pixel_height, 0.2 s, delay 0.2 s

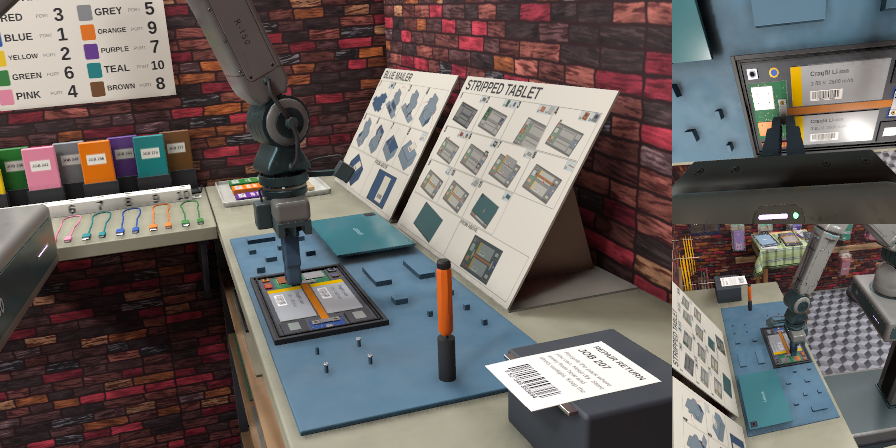R -88 333 907, 0 100 0, 25 0 -97, 6. Base. Camera 359, -2 28 96, 100 8 0

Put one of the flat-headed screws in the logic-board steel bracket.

R292274025500500500510 B500500500
